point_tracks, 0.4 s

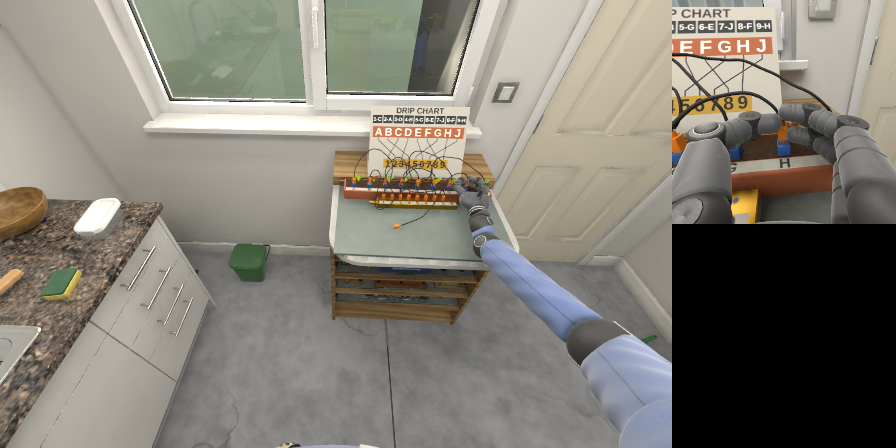R 555 -183 1206, 14 -72 68, 99 17 -3, 0, tips 0 -14 159, 15 3 159, -15 14 161. Base. Camera 1711, 0 -68 -73
0: (473.0, 198.4, 1.125)
1: (465.4, 178.9, 1.207)
2: (470.2, 179.7, 1.206)
3: (0.000, -0.014, 0.159)
4: (0.015, 0.003, 0.159)
5: (-0.015, 0.014, 0.161)
base: (0.000, 0.000, 0.000)

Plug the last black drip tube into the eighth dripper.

0: (472.5, 199.4, 1.129)
1: (465.0, 179.9, 1.210)
2: (469.8, 180.7, 1.210)
3: (0.000, -0.004, 0.153)
4: (0.015, -0.004, 0.155)
5: (-0.015, 0.004, 0.156)
